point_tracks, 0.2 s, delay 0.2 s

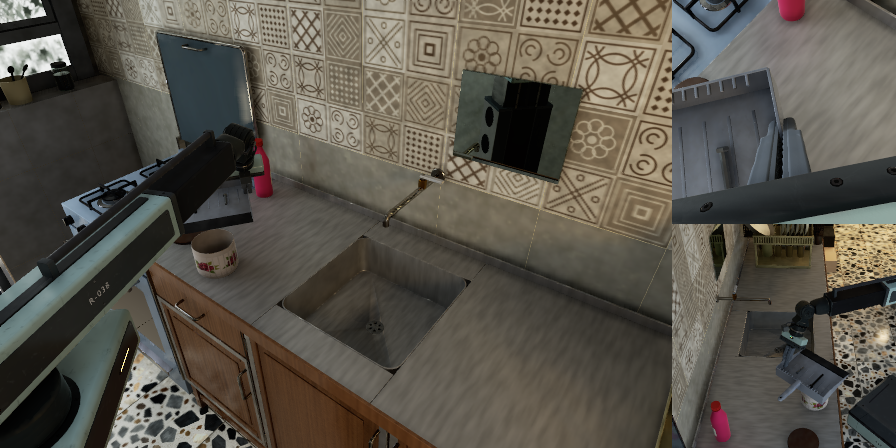R -274 -109 1434, -8 44 89, 97 -17 17, 3. Camera 1816, -4 -82 -57
0: (242.6, 166.2, 1.326)
1: (242.6, 188.2, 1.432)
2: (250.0, 187.0, 1.436)

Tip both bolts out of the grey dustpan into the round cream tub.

0: (216.7, 172.2, 1.300)
1: (218.6, 194.3, 1.405)
2: (225.0, 192.2, 1.410)
